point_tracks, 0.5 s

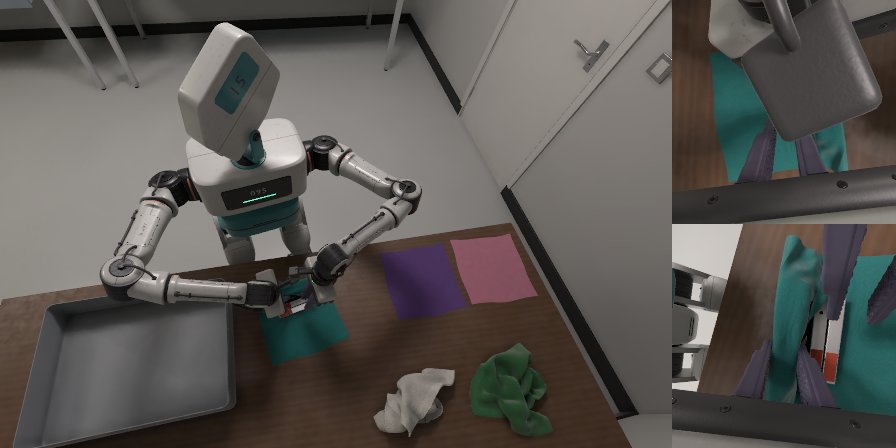R -169 221 1078, 10 18 98, 31 93 -20, 32. L -88 237 1016, -31 58 75, -35 -80 48, 23. Base. Camera 1888, 6 -51 -86
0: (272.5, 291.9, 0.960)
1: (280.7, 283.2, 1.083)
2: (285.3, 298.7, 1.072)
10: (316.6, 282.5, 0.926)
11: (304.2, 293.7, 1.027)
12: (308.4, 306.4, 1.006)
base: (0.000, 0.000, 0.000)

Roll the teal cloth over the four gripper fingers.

0: (268.9, 281.1, 0.977)
1: (280.1, 282.9, 1.095)
2: (284.1, 295.3, 1.077)
10: (315.5, 294.7, 0.941)
11: (303.6, 306.0, 1.039)
12: (306.4, 314.3, 1.026)
